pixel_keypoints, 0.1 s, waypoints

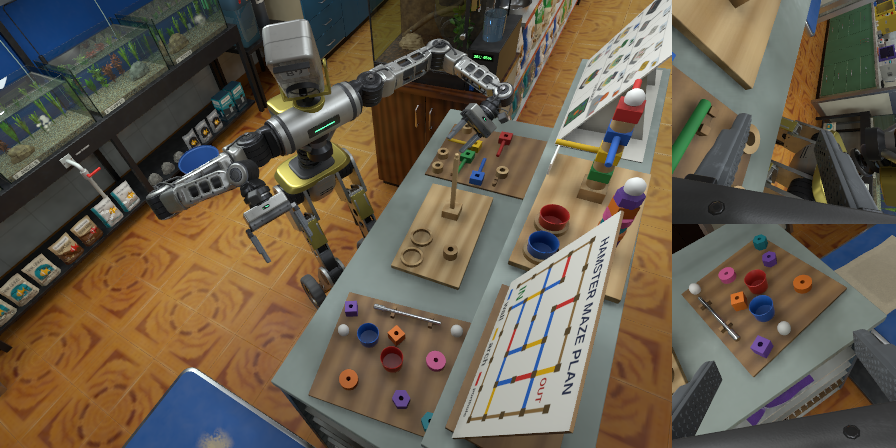R -118 52 997, 53 85 2, -82 51 -27, 110. L 397 -267 1329, -69 72 12, -71 -63 -31, 54. Base. Camera 1010, -16 -64 -75

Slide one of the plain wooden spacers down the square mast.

R426467500473510499429550500 L647337508611364519626388507 B500500500
